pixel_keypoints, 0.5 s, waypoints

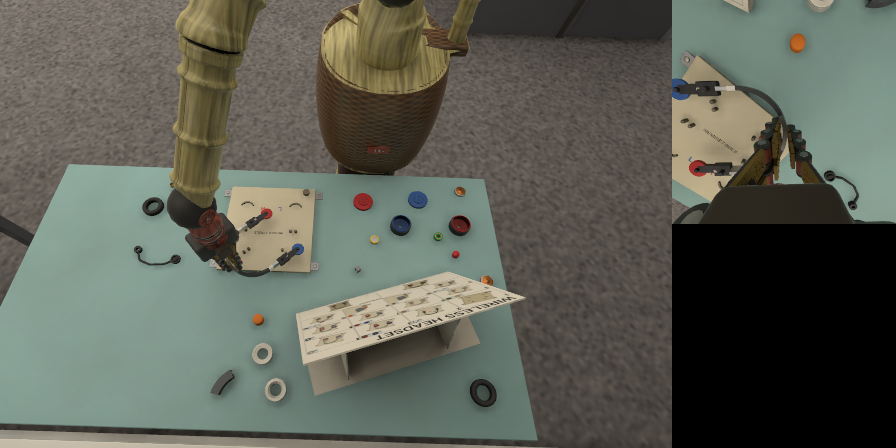R -262 99 863, -2 47 88, -75 58 -33, 9. Base. Camera 887, 2 -47 -88

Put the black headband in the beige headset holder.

R408512522419538519418549519 B500500500
